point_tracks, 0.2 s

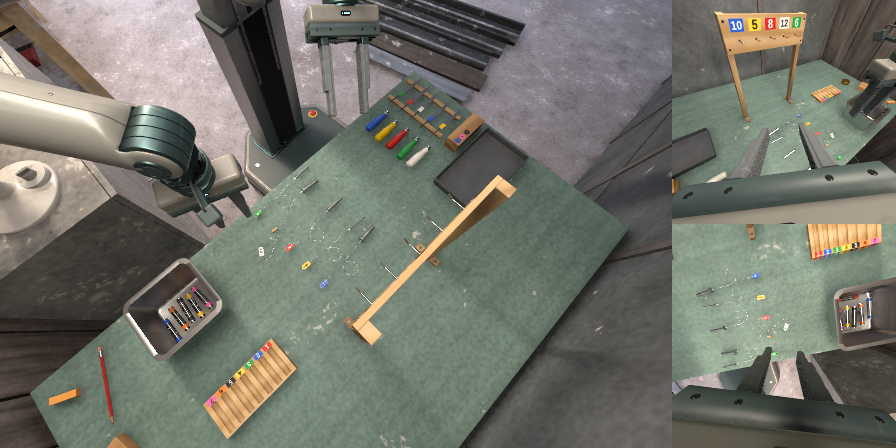R -210 -17 614, 2 31 95, -92 39 -11, 45. L 24 -224 586, 9 95 31, -95 18 -25, 54. Camera 778, -2 -32 -95
0: (206.8, 189.9, 0.500)
1: (247.0, 208.5, 0.617)
2: (216.4, 220.8, 0.610)
10: (341.9, 37.2, 0.549)
11: (329.0, 109.1, 0.577)
12: (365.0, 106.0, 0.596)

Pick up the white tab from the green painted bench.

0: (223.4, 208.8, 0.564)
1: (255.6, 224.4, 0.680)
2: (231.2, 232.3, 0.675)
10: (328.0, 59.4, 0.606)
11: (314.5, 121.2, 0.614)
12: (346.3, 121.2, 0.626)
